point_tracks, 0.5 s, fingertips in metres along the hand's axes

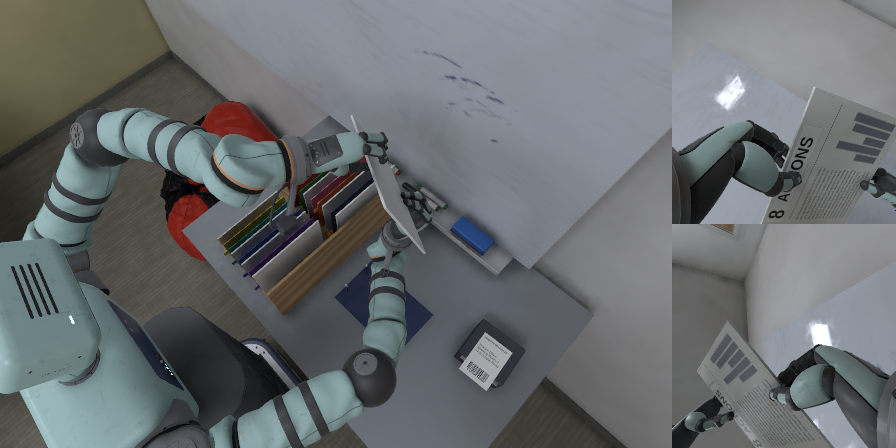R 117 -37 703, -47 -45 -76, 88 -32 -35, 0, tips 14 34 104, 17 45 105, 2 44 105. L 55 -93 603, 56 3 83, -74 45 49, 14, tips 12 -25 104, 18 -52 105, 3 -53 105. Base. Camera 1872, -8 -45 -89
0: (422.8, 231.9, 0.795)
1: (396.6, 203.8, 0.707)
2: (407.4, 199.8, 0.700)
3 thumb: (0.014, 0.034, 0.104)
4 index: (0.017, 0.045, 0.105)
5 middle: (0.002, 0.044, 0.105)
10: (324.7, 144.7, 0.504)
11: (362.8, 166.3, 0.612)
12: (381.0, 154.1, 0.595)
13 thumb: (0.012, -0.025, 0.104)
14 index: (0.018, -0.052, 0.105)
15 middle: (0.003, -0.053, 0.105)
base: (0.000, 0.000, 0.000)

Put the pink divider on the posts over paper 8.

0: (406.5, 246.4, 0.830)
1: (390.9, 218.5, 0.734)
2: (401.5, 215.2, 0.731)
3 thumb: (0.018, 0.065, 0.087)
4 index: (0.016, 0.025, 0.094)
5 middle: (0.004, 0.034, 0.100)
10: (301.8, 134.8, 0.520)
11: (343.3, 159.7, 0.627)
12: (361.4, 149.5, 0.609)
15 middle: (0.003, -0.052, 0.105)
